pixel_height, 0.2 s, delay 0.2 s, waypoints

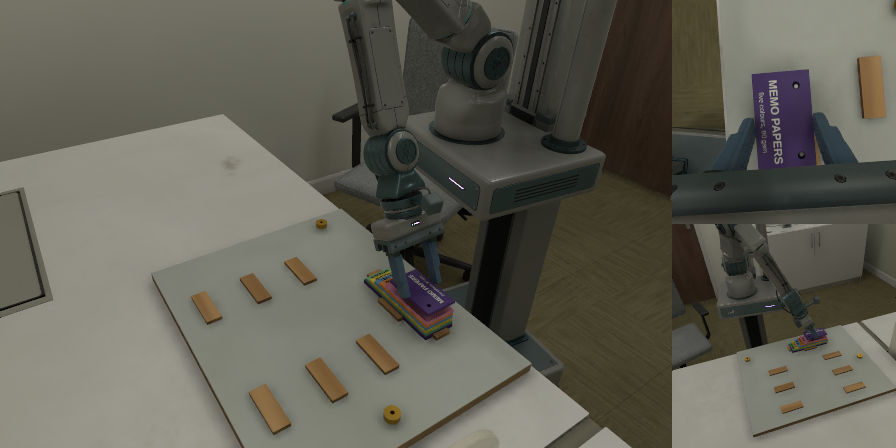R 138 559 666, 23 90 -36, -84 0 -54, 57. Base. Camera 645, 0 55 83, 100 0 0

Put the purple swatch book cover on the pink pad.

R418284080500500500493 B500500500
